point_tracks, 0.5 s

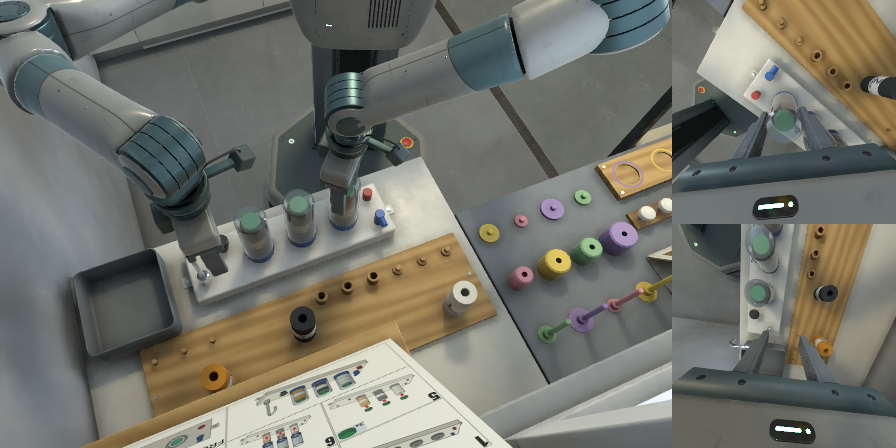R -190 40 779, -1 43 90, 37 84 -40, 56. L 16 -57 942, -2 43 90, -34 85 -40, 57. Base. Camera 964, 1 -43 -90
0: (193.0, 213.9, 0.670)
1: (205.1, 228.1, 0.794)
2: (218.7, 270.2, 0.764)
10: (345.8, 157.6, 0.833)
11: (336.5, 209.8, 0.926)
12: (350.3, 175.8, 0.957)
base: (0.000, 0.000, 0.000)

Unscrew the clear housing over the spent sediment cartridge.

0: (193.1, 213.7, 0.670)
1: (205.2, 227.9, 0.794)
2: (218.7, 270.1, 0.764)
10: (345.3, 157.1, 0.833)
11: (321.9, 199.8, 0.935)
12: (364.7, 184.0, 0.950)
